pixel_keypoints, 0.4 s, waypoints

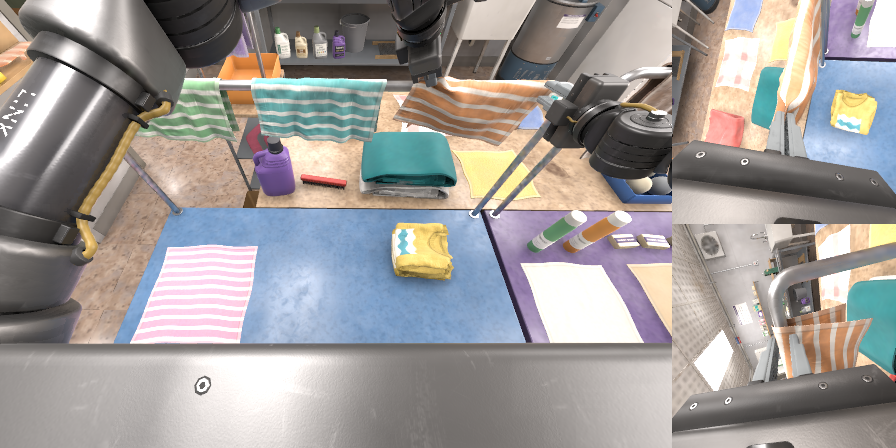R 423 -260 503, 1 -72 70, 0 70 72, 17. L 187 -288 500, 44 12 89, -1 99 -12, 2. Base. Head 0 58. Camera 1626, 0 -53 -85

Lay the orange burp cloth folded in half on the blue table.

R747339520712286517702316516 L585209505593290503593271505 B500500500 E500500
